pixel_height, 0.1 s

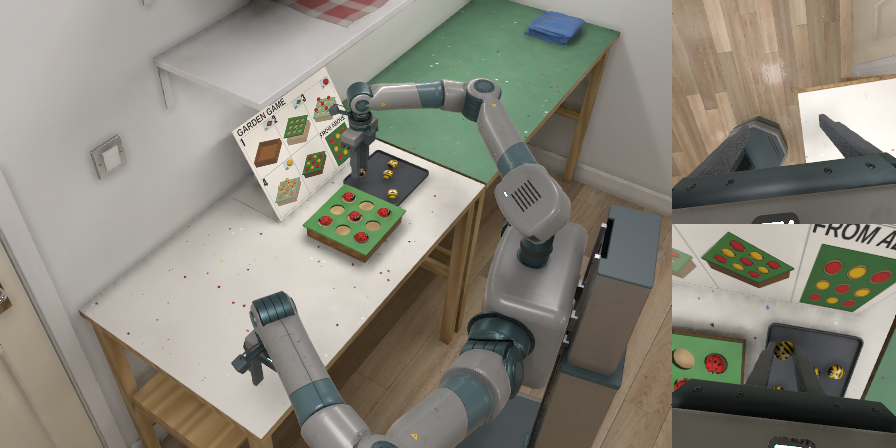R 47 1339 1636, 0 100 0, 57 0 82, 33. L -128 1218 774, 0 100 0, -80 0 60, 128. Base. Camera 1390, -1 69 72, 100 2 0

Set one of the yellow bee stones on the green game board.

R356167093500500500491 L283395172 B500500500
